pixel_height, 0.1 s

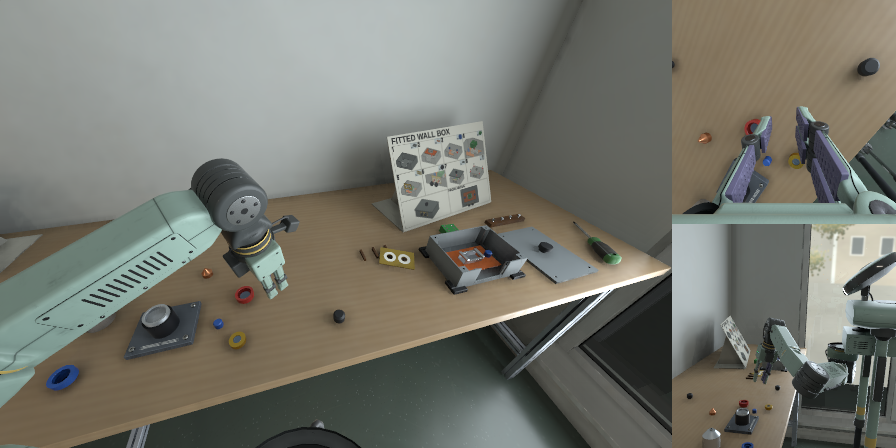R -135 386 316, -2 97 25, 70 20 -69, 31. Base. Head -16 37. Camera 490, 0 61 79, 100 0 0

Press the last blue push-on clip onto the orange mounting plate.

R242287098490499500500 B500500500 E500500
